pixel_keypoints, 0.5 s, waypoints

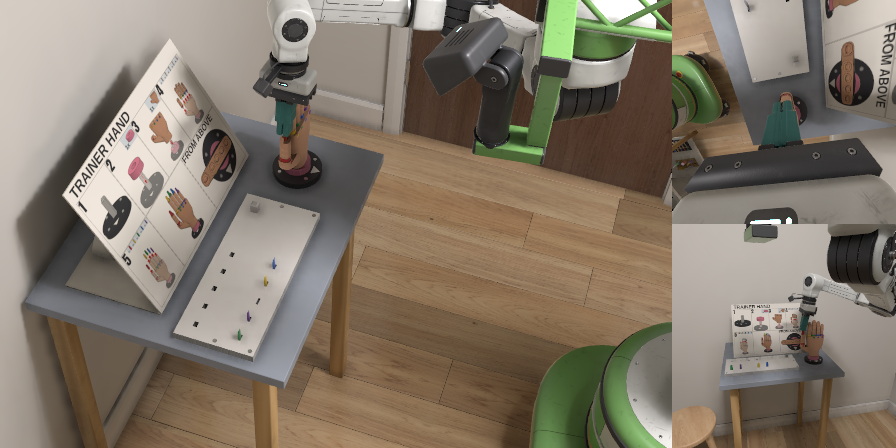R -94 -179 2060, -8 76 64, -95 -26 19, 1. Base. Camera 1641, 3 -65 -76

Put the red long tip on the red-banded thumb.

R452276503453360503444357503 B500500500
